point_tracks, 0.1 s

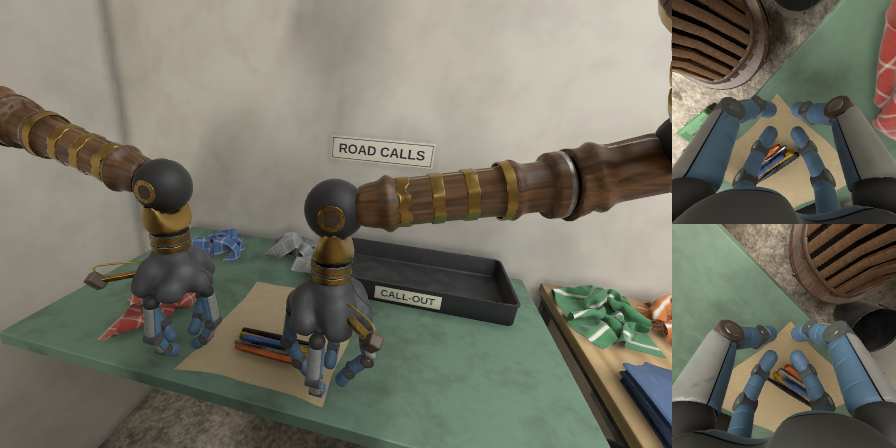R -17 243 550, -6 93 36, -97 -14 22, 33, tips 0 -27 179, 27 0 179, 0 26 179, -27 0 179. L -278 204 609, -6 93 36, -96 -15 22, 34, tips 0 27 179, 27 0 179, 0 -27 179, -27 0 179. Base. Camera 485, 6 -93 -36
0: (328.0, 309.7, 0.506)
1: (340.2, 374.5, 0.544)
2: (309.1, 366.8, 0.555)
3: (0.000, -0.027, 0.179)
4: (0.027, 0.000, 0.179)
5: (0.000, 0.026, 0.179)
6: (-0.027, 0.000, 0.179)
10: (175.2, 277.8, 0.566)
11: (170.0, 331.8, 0.615)
12: (195.7, 338.3, 0.603)
13: (0.000, 0.027, 0.179)
14: (0.027, 0.000, 0.179)
15: (0.000, -0.027, 0.179)
16: (-0.027, 0.000, 0.179)
base: (0.000, 0.000, 0.000)

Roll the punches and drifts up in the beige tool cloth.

0: (327.8, 309.8, 0.506)
1: (340.0, 374.6, 0.544)
2: (308.9, 366.8, 0.556)
3: (0.000, -0.027, 0.180)
5: (0.000, 0.027, 0.179)
10: (175.3, 277.8, 0.566)
11: (169.8, 331.8, 0.615)
12: (196.1, 338.4, 0.603)
13: (0.000, 0.028, 0.179)
14: (0.028, 0.000, 0.179)
16: (-0.028, 0.000, 0.179)
